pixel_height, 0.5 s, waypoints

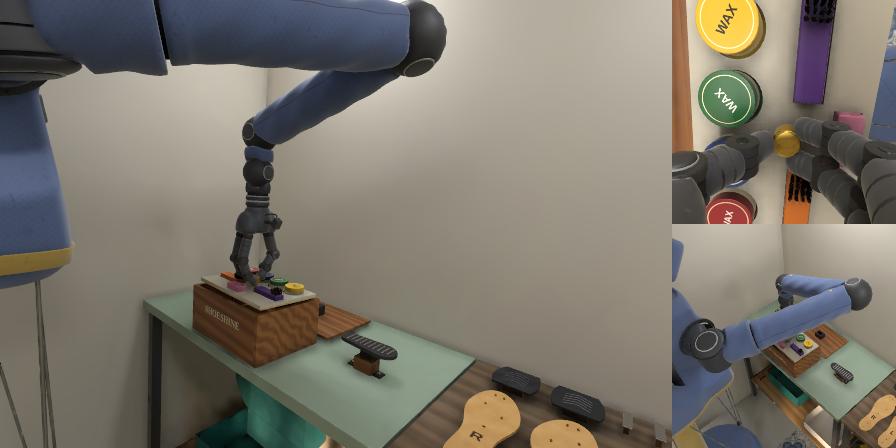R -193 248 901, 2 100 0, -66 1 -75, 11, tips 0 -19 176, 15 17 178, -15 13 177. Base. Camera 421, 1 11 99, 100 -7 0

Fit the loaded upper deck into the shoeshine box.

R253272173501499498489t500523490i500478490m500487495 B500500500
